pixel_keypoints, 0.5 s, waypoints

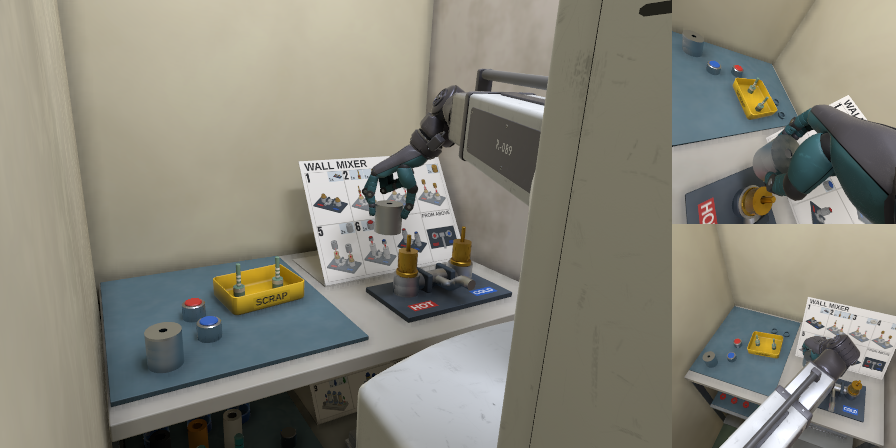R 104 -28 934, -3 96 28, -92 -14 36, 48, tips 15 15 122, 24 76 123, 7 78 123, -8 28 65, -17 31 57. Base. Camera 433, 2 -96 -28

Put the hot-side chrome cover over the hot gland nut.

R577390524586479527561474521t501515497i499492499m500491498r500500499l501500501
